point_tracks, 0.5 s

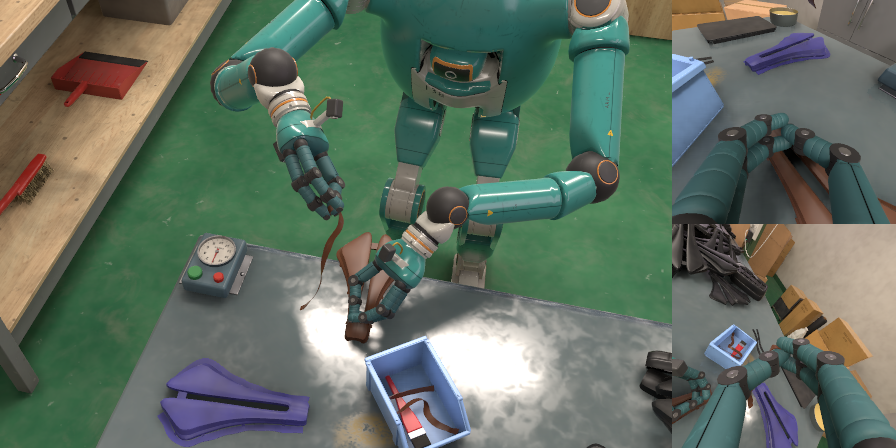R -7 -26 1055, 37 86 -34, -58 -7 -81, 0, tips 0 -2 145, 12 0 147, -12 2 146. L 35 152 1267, -64 76 7, -63 -58 52, 0, tips 0 6 141, 12 -3 146, -12 2 140. Camera 1089, -2 -66 -75
0: (299.0, 133.5, 1.096)
1: (333.9, 204.7, 1.063)
2: (325.5, 203.4, 1.046)
3: (0.000, -0.002, 0.145)
4: (0.012, 0.000, 0.147)
5: (-0.012, 0.002, 0.146)
10: (402.4, 259.5, 1.258)
11: (352.0, 310.0, 1.272)
12: (359.6, 317.6, 1.262)
13: (0.000, 0.006, 0.141)
14: (0.012, -0.003, 0.146)
15: (-0.012, 0.002, 0.140)

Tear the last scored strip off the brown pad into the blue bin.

0: (298.6, 135.0, 1.096)
1: (333.4, 206.3, 1.063)
2: (325.0, 205.1, 1.046)
3: (0.000, 0.026, 0.124)
4: (0.012, -0.022, 0.132)
5: (-0.012, -0.020, 0.132)
10: (402.7, 266.2, 1.273)
11: (354.2, 316.7, 1.290)
12: (361.9, 324.4, 1.279)
13: (0.000, 0.010, 0.143)
14: (0.012, -0.002, 0.146)
15: (-0.012, -0.011, 0.147)
